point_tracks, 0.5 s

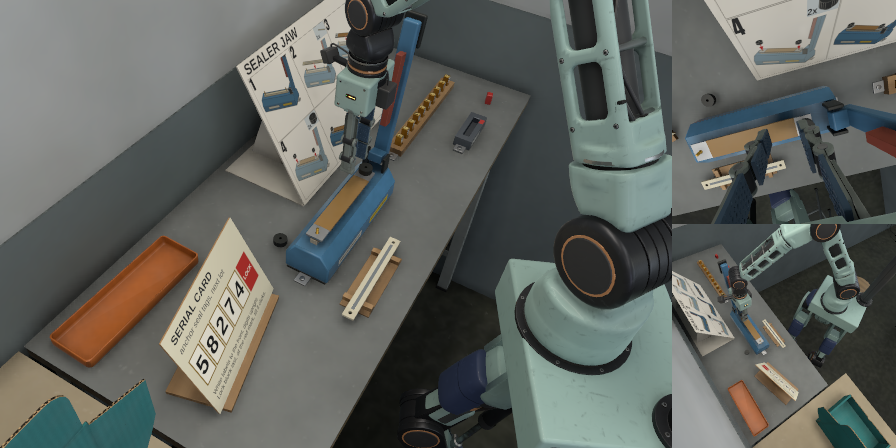R 34 -126 1080, -8 68 73, 48 -61 63, 38. Base. Camera 841, 8 -69 -72
0: (361.3, 98.6, 0.993)
1: (346.3, 162.5, 1.061)
2: (361.1, 145.2, 1.098)
base: (0.000, 0.000, 0.000)

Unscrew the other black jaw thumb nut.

0: (376.6, 97.0, 1.016)
1: (361.2, 159.6, 1.085)
2: (375.3, 142.7, 1.122)
